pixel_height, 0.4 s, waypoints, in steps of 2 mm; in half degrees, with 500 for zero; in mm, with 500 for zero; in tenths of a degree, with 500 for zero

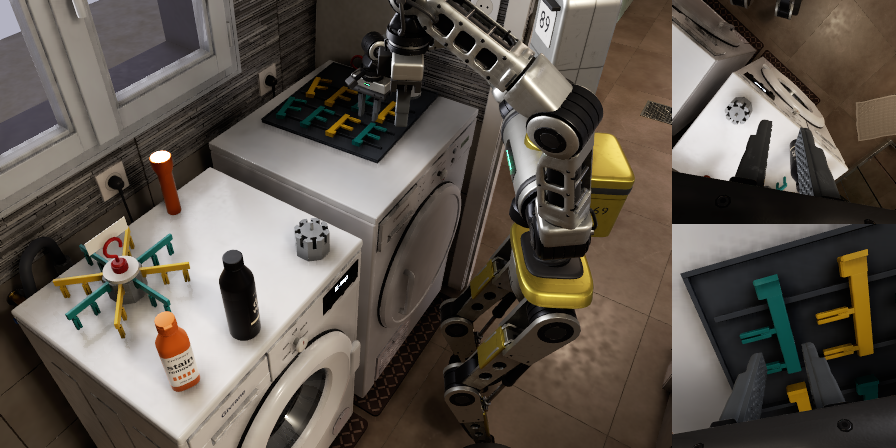R 97 890 1404, -5 100 0, -84 -4 53, 34. L 113 519 820, 0 100 0, -9 0 -100, 24. Base. Camera 1915, 0 69 73, 100 0 0

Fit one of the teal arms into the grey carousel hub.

R368117501503497499500 L400113698 B500500500
